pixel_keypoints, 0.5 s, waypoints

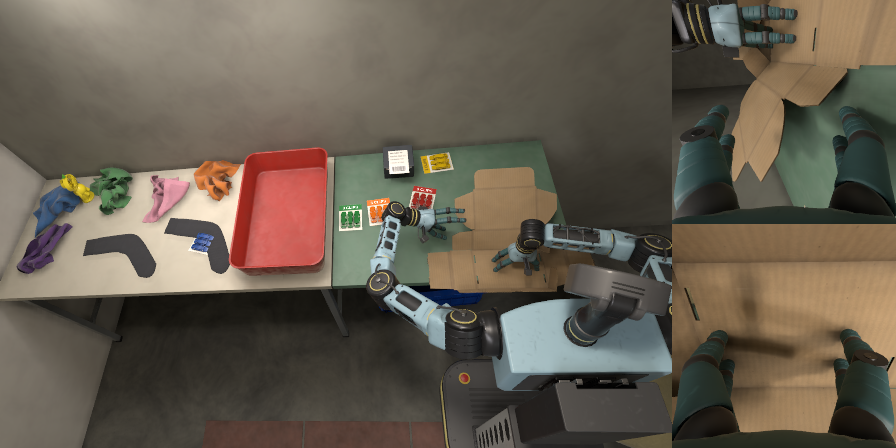R 619 138 1426, 15 50 86, -99 4 14, 112, tips 19 -67 131, 19 67 131, -19 67 131, -19 -67 131. L 408 2 1455, 96 16 21, -27 47 84, 112, tips 18 66 131, 19 -66 131, -19 -66 131, -19 66 131. Base. Camera 1390, -15 -50 -85

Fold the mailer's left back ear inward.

R685537507695559506658561505t500504502i500497501m500498501r500502501 L593492498616513495634486494t500500500i500501500m500500500r500499501 B500500500
